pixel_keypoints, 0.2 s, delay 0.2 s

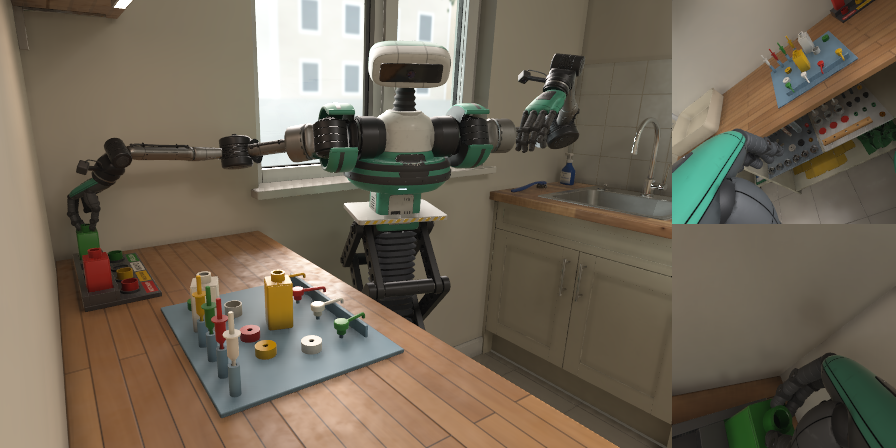R -663 3 1202, -3 97 25, -97 -9 22, 18, tips 15 30 124, 24 63 125, 6 62 125, -10 43 56, -22 42 51. L 491 -197 1131, -1 97 26, 75 -17 64, 96, tips 15 12 123, 21 -106 124, 4 -106 125, -13 -107 122, -28 -104 102. Base. Camera 438, 0 -97 -26

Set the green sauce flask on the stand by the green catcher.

R247434500258501499244499501t500497500i500503500m500503500r500499500l500500500 B500500500
